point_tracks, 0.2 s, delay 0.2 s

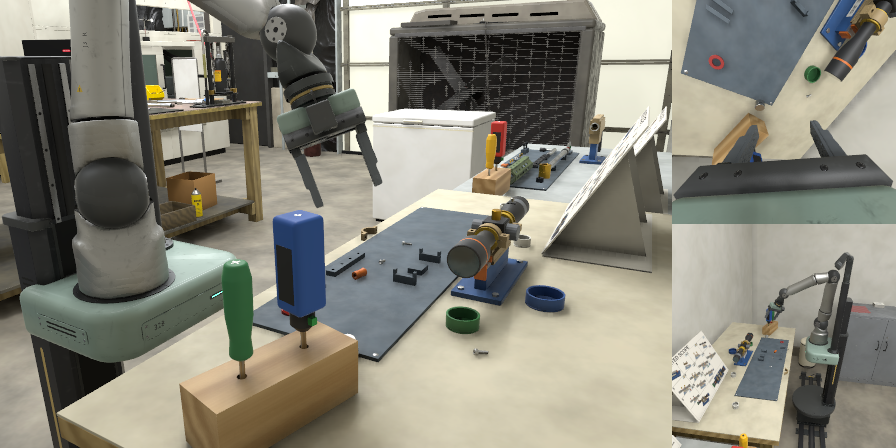R 14 -49 731, 35 94 0, 94 -35 2, 74. Base. Camera 378, -2 -96 -30
0: (314.3, 104.5, 0.730)
1: (313.3, 199.1, 0.730)
2: (377.6, 174.9, 0.732)
base: (0.000, 0.000, 0.000)

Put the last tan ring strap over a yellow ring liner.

0: (311.1, 123.1, 0.814)
1: (318.4, 207.2, 0.800)
2: (374.2, 180.4, 0.817)
